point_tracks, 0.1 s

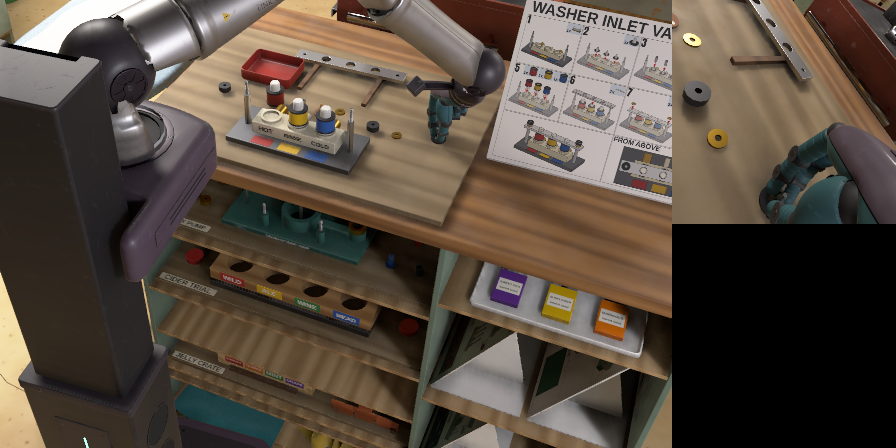R 196 -172 1578, -3 73 68, -17 -68 72, 2, tips 15 39 124, 24 56 125, 6 56 125, -10 40 62, -21 39 55. Base. Camera 1856, 3 -73 -68
0: (446.7, 78.1, 1.496)
1: (440.3, 135.5, 1.570)
2: (437.2, 128.5, 1.586)
3: (0.015, 0.039, 0.124)
4: (0.024, 0.056, 0.125)
5: (0.006, 0.056, 0.125)
6: (-0.010, 0.040, 0.062)
7: (-0.021, 0.039, 0.055)
base: (0.000, 0.000, 0.000)

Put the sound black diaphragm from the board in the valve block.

0: (441.3, 71.7, 1.487)
1: (435.1, 129.3, 1.562)
2: (432.4, 123.0, 1.576)
3: (0.016, 0.053, 0.119)
4: (0.022, 0.048, 0.122)
5: (0.005, 0.050, 0.122)
6: (-0.010, 0.040, 0.059)
7: (-0.020, 0.039, 0.054)
